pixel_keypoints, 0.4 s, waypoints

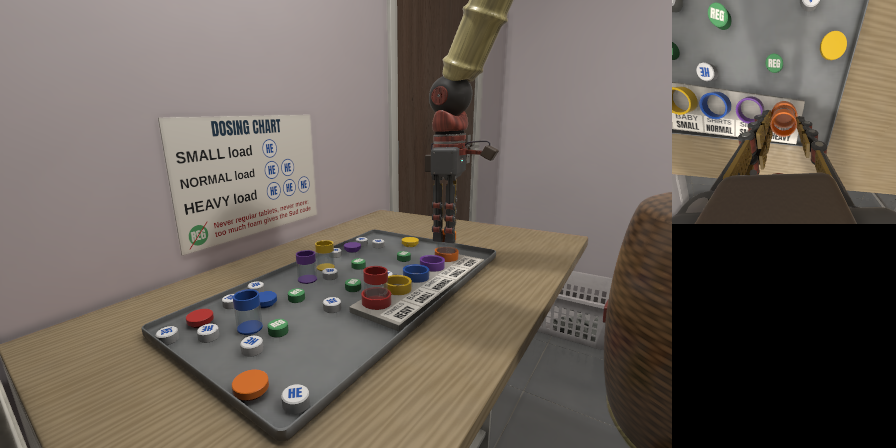R 243 13 798, 6 96 26, 52 -25 82, 39. Camera 316, -5 -96 -26

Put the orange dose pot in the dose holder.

R611427500605516493614502507
